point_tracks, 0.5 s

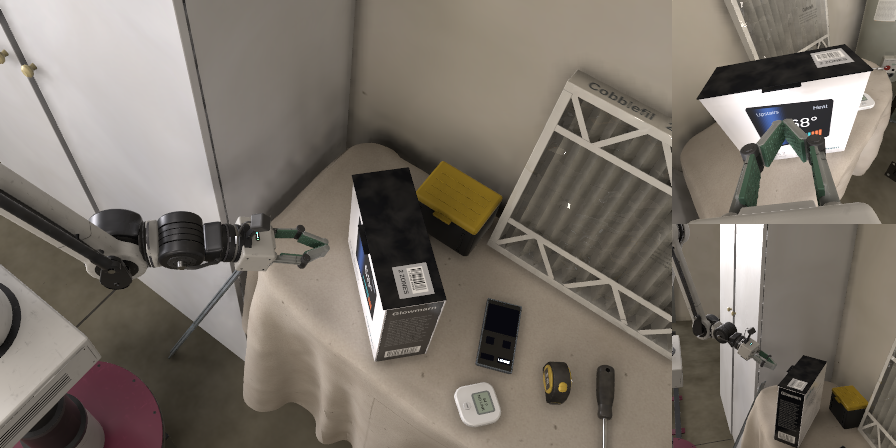R -24 41 1243, 90 6 43, 18 85 -50, 0. Camera 2233, 3 -51 -86
0: (256.0, 243.4, 1.192)
1: (320.1, 241.7, 1.248)
2: (322.1, 251.6, 1.238)

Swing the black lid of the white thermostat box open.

0: (280.3, 243.2, 1.205)
1: (342.8, 242.0, 1.261)
2: (344.8, 251.8, 1.250)
